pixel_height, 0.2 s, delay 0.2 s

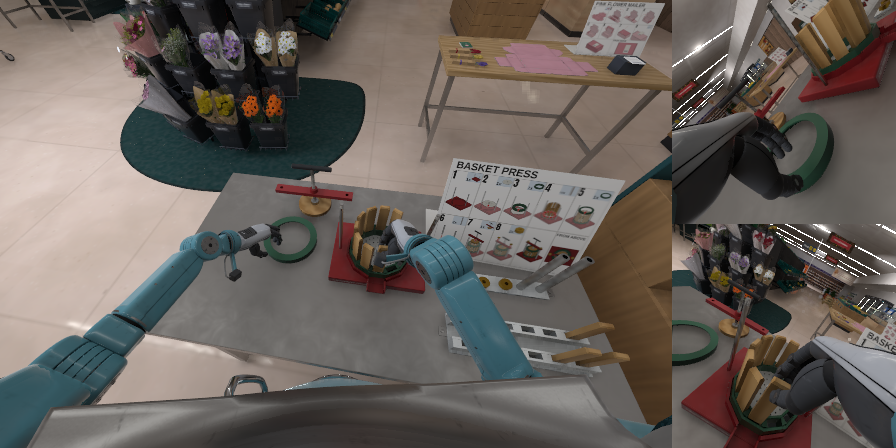R 121 522 317, -26 96 13, 17 -8 98, 7, tips 14 35 124, 24 56 125, 6 57 125. L -200 643 397, 15 97 18, -62 23 -75, 36, tips 15 -22 124, 24 -72 125, 7 -72 125. Base. Head -3 53. Camera 696, 0 80 60, 100 0 0

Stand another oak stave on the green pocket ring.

R383250163500500500493t501513496i499493498m500494497 L269246054500500500501t500500500m500500500 B500500500
